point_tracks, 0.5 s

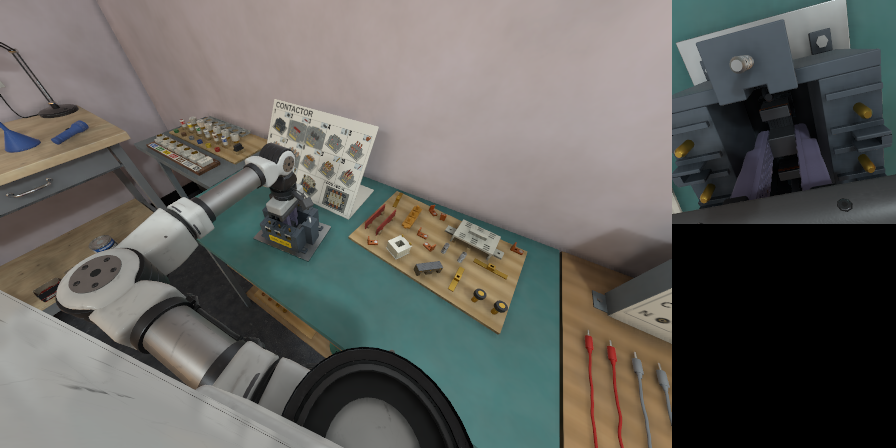R -138 1 691, 0 68 73, -43 66 -61, 22. Base. Head 20 47. Camera 551, 0 -68 -73
0: (283.9, 193.0, 0.603)
1: (294.1, 218.9, 0.704)
2: (286.6, 227.8, 0.678)
base: (0.000, 0.000, 0.000)
head: (0.345, 0.820)

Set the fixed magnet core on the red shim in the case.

0: (283.6, 191.8, 0.600)
1: (295.2, 216.4, 0.706)
2: (284.9, 228.6, 0.671)
